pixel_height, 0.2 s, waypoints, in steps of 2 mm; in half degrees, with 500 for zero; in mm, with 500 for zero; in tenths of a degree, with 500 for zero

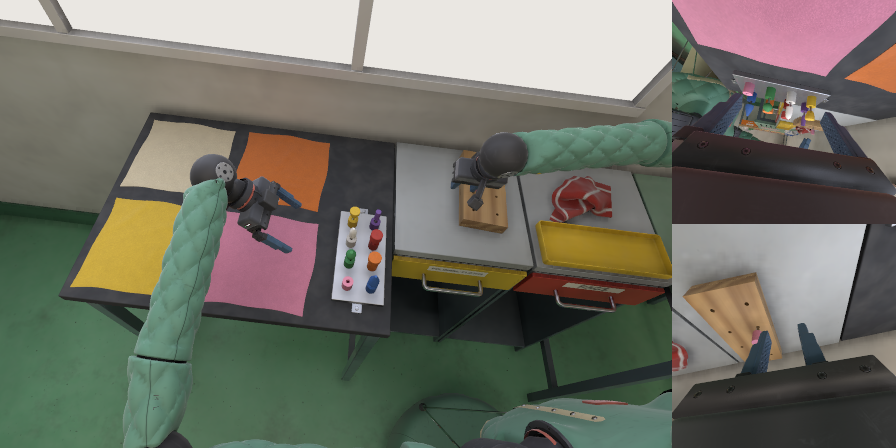R 378 735 563, 3 94 34, -99 -1 12, 38. L -49 746 434, 70 70 -9, 13 0 99, 110. Base. Camera 1709, 6 86 51, 100 -7 0

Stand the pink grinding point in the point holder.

R477178485500500500500 L290225482 B500500500
